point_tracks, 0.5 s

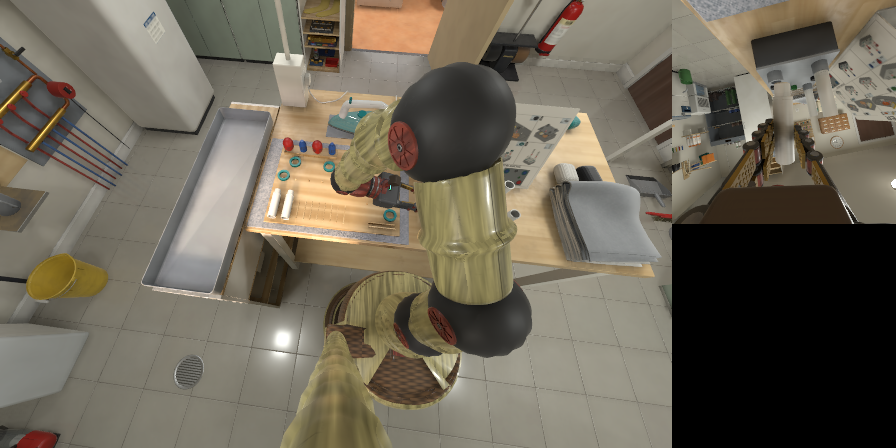R 290 -66 685, 96 21 20, 17 -96 22, 29. Base. Camera 796, 0 -38 -92
0: (394.3, 192.1, 0.660)
1: (429.2, 209.1, 0.679)
2: (430.3, 193.9, 0.690)
base: (0.000, 0.000, 0.000)

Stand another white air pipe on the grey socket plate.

0: (414.8, 198.7, 0.683)
1: (452.4, 208.5, 0.687)
2: (452.0, 202.6, 0.694)
